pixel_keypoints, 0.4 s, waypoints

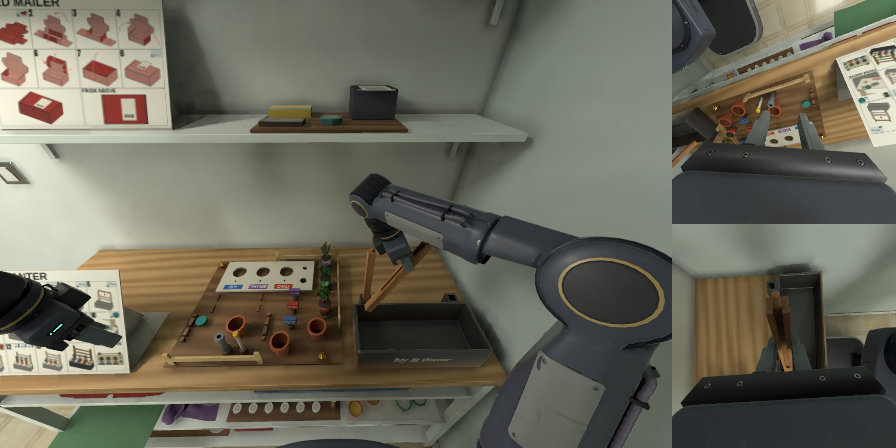R 178 98 561, 48 68 55, 6 60 -80, 19. L -420 198 403, 11 65 75, -91 -24 33, 40. Base. Camera 718, 0 -81 -59

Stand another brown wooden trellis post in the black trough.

R597502587622534533625542561 L191627500 B500500500
